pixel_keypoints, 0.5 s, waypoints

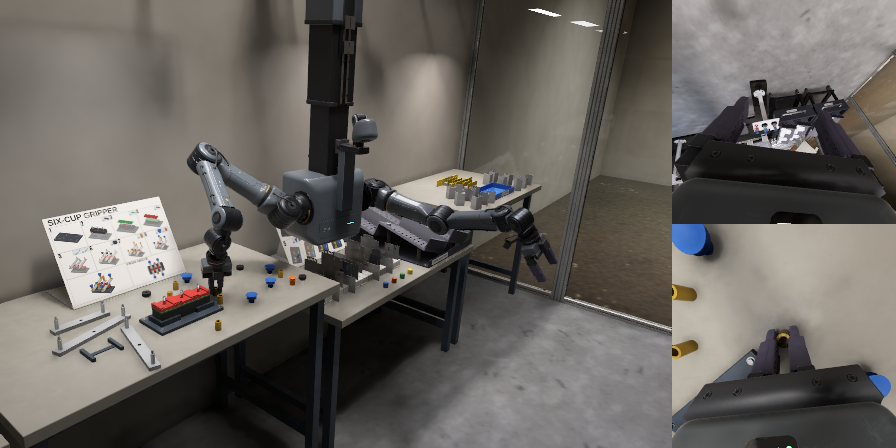R -412 222 1782, -16 82 55, 93 -6 36, 18. L 737 159 1824, 52 83 22, 62 -54 57, 94. Base. Camera 1658, 5 -95 -31

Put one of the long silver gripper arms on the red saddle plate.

R381547494370591490390587497 L693524500 B500500500
